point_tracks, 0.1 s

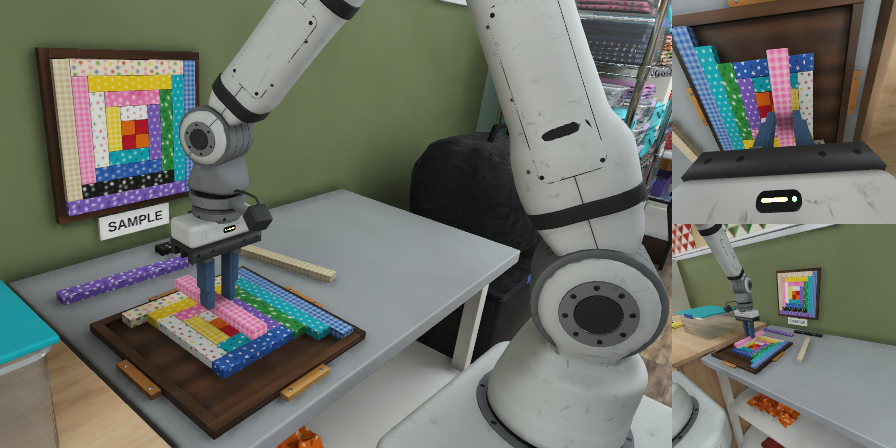R -162 97 688, -9 92 38, -65 24 -72, 24. Base. Camera 434, 9 -92 -37
0: (216.8, 212.3, 0.642)
1: (230.0, 288.1, 0.704)
2: (203.7, 299.0, 0.672)
base: (0.000, 0.000, 0.000)

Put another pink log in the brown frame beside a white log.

0: (183.2, 228.8, 0.612)
1: (197.8, 307.5, 0.671)
2: (172.2, 318.3, 0.643)
